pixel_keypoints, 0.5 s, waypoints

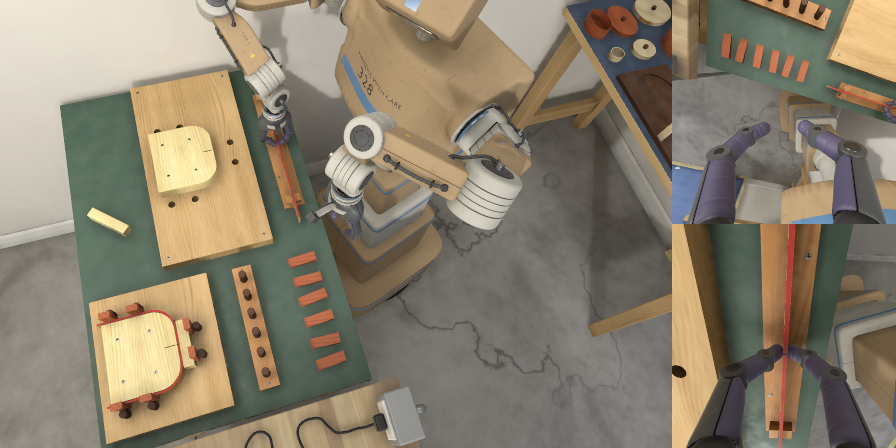R -173 -239 1490, -6 38 92, 96 -25 16, 2, tips 0 -8 147, 0 10 147. L 11 -3 1080, -6 38 92, -59 -76 28, 32, tips 0 25 146, 0 -24 147. Base. Camera 1327, 6 -38 -92

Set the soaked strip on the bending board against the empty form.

R437335486438372488442370487t500524485i500465476 L509461500496481501513513499t500501500i500500501 B500500500
